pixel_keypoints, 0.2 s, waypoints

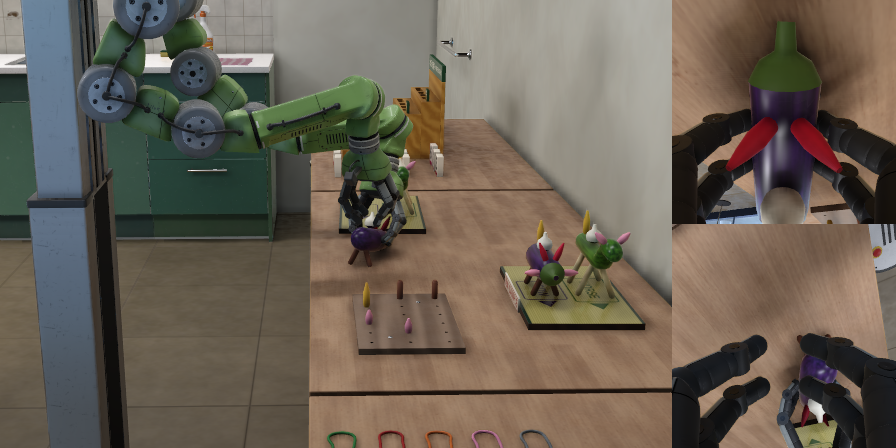R 69 -18 1930, 9 86 49, -92 -11 37, 23, tips 18 -19 146, 18 20 146, -18 19 146, -18 -19 146. L 83 29 2106, -16 98 -12, 92 10 -37, 39, tips 19 27 146, 18 -28 146, -18 -30 146, -18 29 146. Base. Camera 646, 0 -96 -27

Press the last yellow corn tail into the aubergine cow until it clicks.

R528422470542505473524502472t500500500i500499500m500500500r500500500 L545439500546520501527517499t500476491i500533486m500534486r500465486 B500500500
